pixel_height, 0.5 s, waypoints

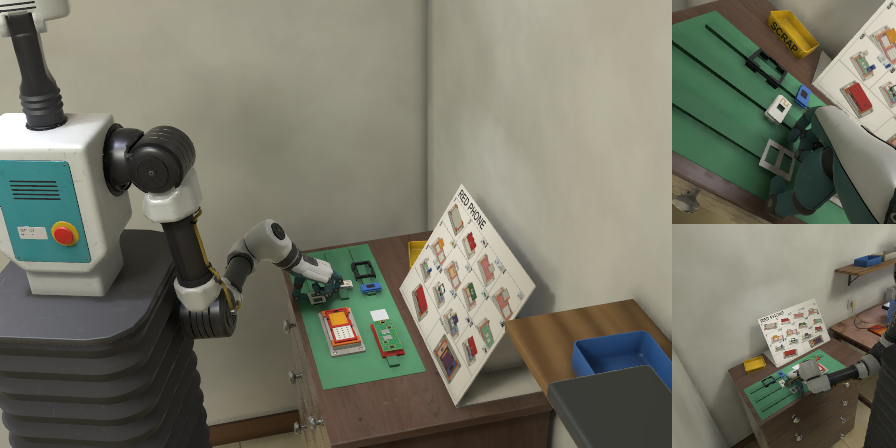R -108 1189 1673, 1 100 0, 98 -1 22, 29, tips 16 16 107, 16 77 107, 6 44 74, -10 40 66, -21 39 60. Base. Camera 1196, -3 51 86, 100 5 0

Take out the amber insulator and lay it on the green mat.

R330307028500502500497t500502500i500499500m500500501l500500500 B500500500
